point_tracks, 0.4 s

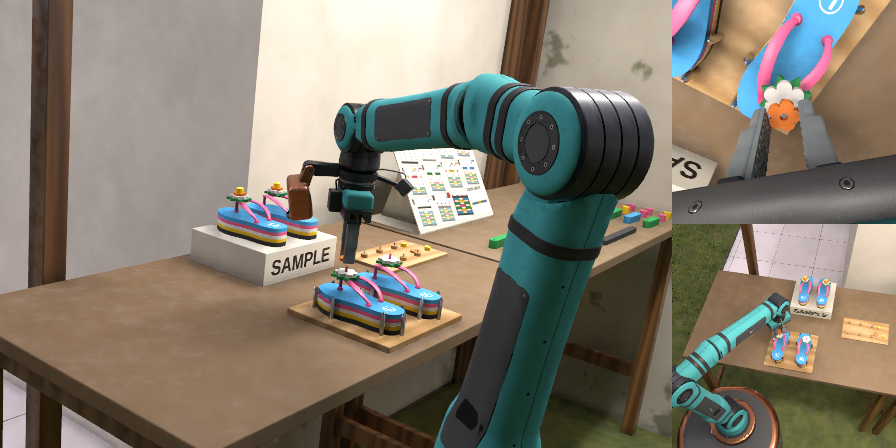R 21 53 1430, -11 96 25, 12 26 -96, 25. Camera 526, 11 -96 -25
0: (355.0, 186.8, 1.401)
1: (345.1, 249.1, 1.452)
2: (348.7, 256.7, 1.408)

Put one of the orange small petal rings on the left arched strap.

0: (354.6, 192.8, 1.402)
1: (345.6, 256.7, 1.443)
2: (347.1, 260.4, 1.422)
